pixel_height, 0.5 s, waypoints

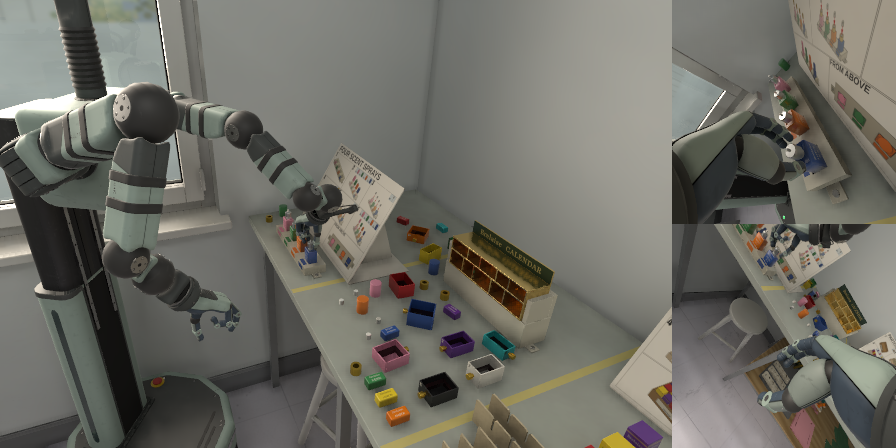R -231 608 703, 0 100 0, 82 1 57, 48, tips 13 9 105, 20 69 105, 6 70 105, -8 33 55. L -59 623 1093, -1 100 1, 60 1 -80, 29, tips 13 -18 105, 20 -60 105, 5 -60 105, -9 -34 55. Base. Camera 708, 1 46 89, 100 -2 0

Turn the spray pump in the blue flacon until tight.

R214329100500500500501t500500500i500499500m500500500r500500500 L309241086499501500484t500490500i500509500m500508500r500500499 B500500500
